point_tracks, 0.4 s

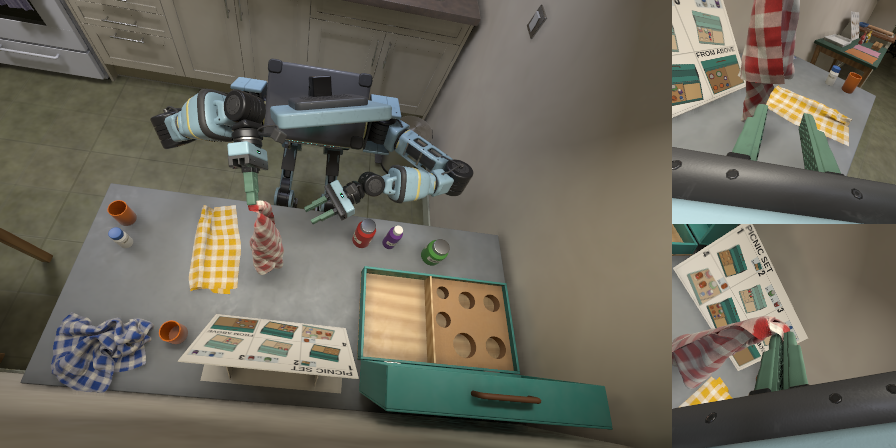R -191 -55 748, 8 100 2, -17 3 -99, 2. L -74 -29 998, -88 46 -8, -46 -83 31, 35. Base. Camera 1111, 13 -43 -90
0: (247.4, 146.5, 0.745)
1: (253.7, 199.1, 0.759)
2: (249.7, 198.7, 0.737)
10: (345.3, 195.7, 1.008)
11: (306.9, 206.1, 1.007)
12: (314.7, 220.9, 0.990)
base: (0.000, 0.000, 0.000)

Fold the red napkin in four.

0: (245.2, 149.9, 0.744)
1: (242.9, 202.7, 0.753)
2: (237.9, 201.8, 0.732)
10: (333.1, 194.3, 1.001)
11: (295.8, 209.1, 0.999)
12: (305.3, 223.1, 0.984)
